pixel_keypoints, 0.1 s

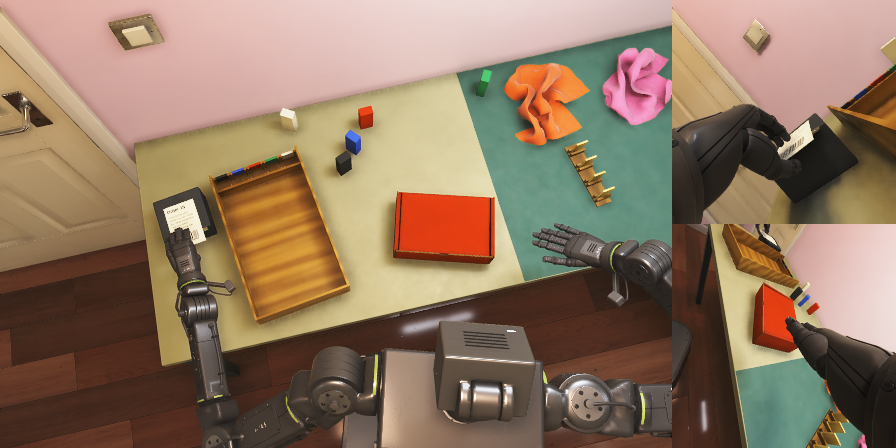R 499 82 1294, 5 30 95, -82 -54 21, 25, tips 47 87 62, 22 121 81, 4 129 86, -14 119 85, -34 103 72. L -352 39 1444, -20 -37 91, 29 86 41, 28, tips 13 -19 105, 17 -59 105, 4 -60 105, -10 -60 102, -23 -62 92. Base. Camera 1448, -5 -31 -95

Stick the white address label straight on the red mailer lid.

R749534500738563501721548499t499501500i500500500r500502497l500500500 L352554500356533499350513501t500494499i500504500m500504500r500506500l500504500
